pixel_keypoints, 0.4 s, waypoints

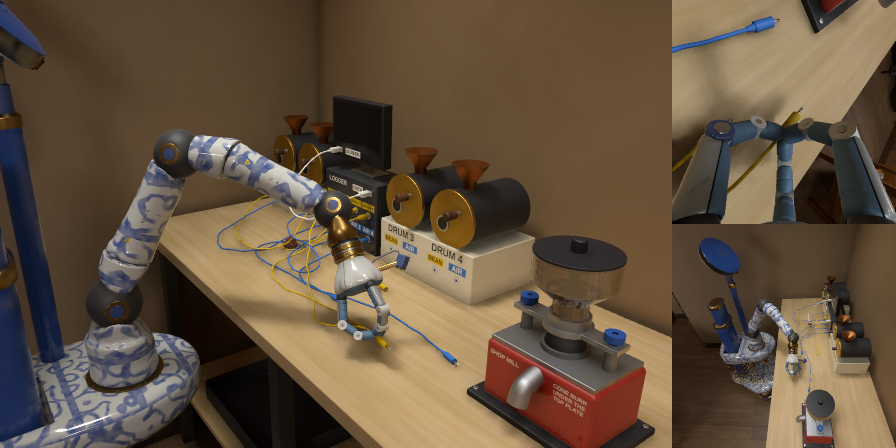R 74 204 1061, 32 92 -23, -55 -2 -84, 2, tips 0 -10 132, 5 3 130, -8 6 132. Base. Camera 599, -1 -94 -34

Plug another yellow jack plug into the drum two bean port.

R491525555513611554508613559t500507496i494497496m509494493 B500500499
